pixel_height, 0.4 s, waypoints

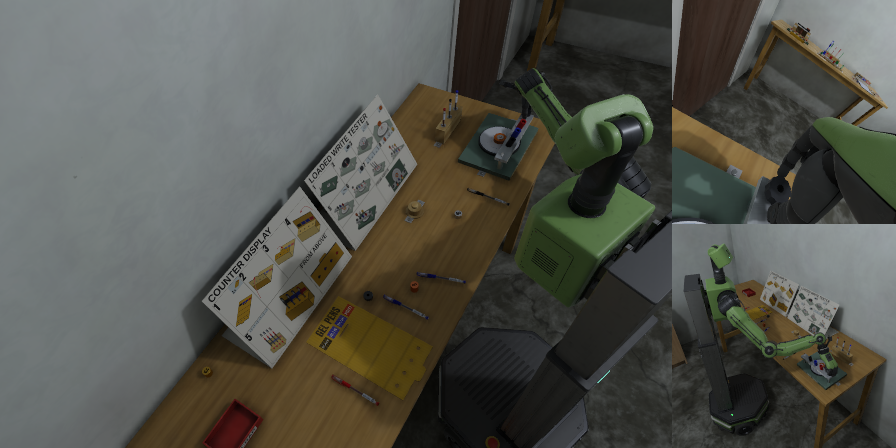R 539 1196 1320, 0 100 0, 64 0 77, 20, tips 13 21 125, 18 67 126, 7 45 69, -10 41 61. Base. Camera 1294, -9 80 59, 99 11 0

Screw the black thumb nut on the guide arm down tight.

R527110098500500500482t491513499i511486498m500500500r500500500 B500500500
